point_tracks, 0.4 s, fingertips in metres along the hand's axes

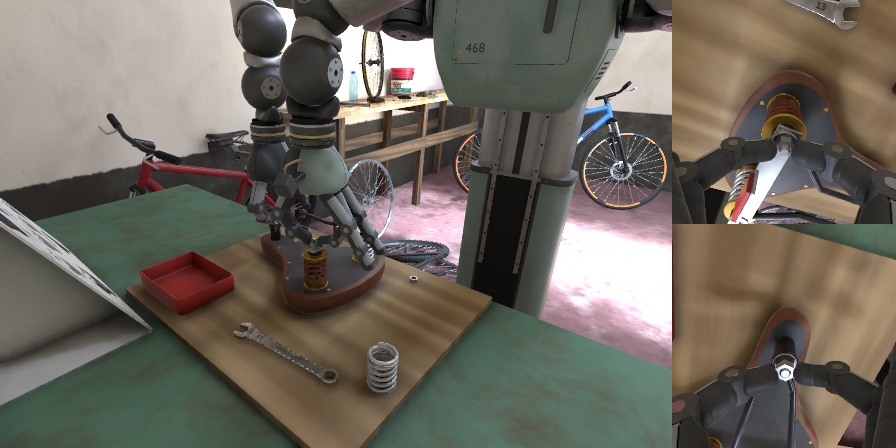R -116 -9 723, -1 92 40, 40 -37 84, 10, tips 0 -13 128, 23 90 139, 0 14 131, -23 88 140. L -31 29 563, -1 91 41, -91 -17 37, 10, tips 0 15 129, 23 -89 139, 0 -13 131, -23 -91 139. Base. Camera 368, 0 -92 -40
0: (268.9, 154.5, 0.675)
1: (268.6, 220.9, 0.710)
2: (277.1, 215.2, 0.735)
3 thumb: (0.000, -0.013, 0.128)
4 index: (0.023, 0.090, 0.139)
5 middle: (0.000, 0.014, 0.131)
6 ring: (-0.023, 0.088, 0.140)
10: (312.2, 162.5, 0.514)
11: (304.7, 241.1, 0.569)
12: (322.9, 245.1, 0.558)
13 thumb: (0.000, 0.015, 0.129)
14 index: (0.023, -0.089, 0.139)
15 middle: (0.000, -0.013, 0.131)
16 ring: (-0.023, -0.091, 0.139)
base: (0.000, 0.000, 0.000)

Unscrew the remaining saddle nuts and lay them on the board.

0: (269.1, 154.6, 0.675)
1: (265.4, 220.5, 0.712)
2: (280.5, 216.0, 0.733)
3 thumb: (0.000, -0.015, 0.128)
4 index: (0.023, 0.096, 0.135)
5 middle: (0.000, 0.015, 0.131)
6 ring: (-0.023, 0.093, 0.137)
10: (312.7, 162.3, 0.514)
11: (312.0, 237.7, 0.579)
12: (316.9, 248.2, 0.549)
13 thumb: (0.000, 0.018, 0.129)
14 index: (0.023, -0.093, 0.137)
15 middle: (0.000, -0.015, 0.131)
16 ring: (-0.023, -0.096, 0.136)
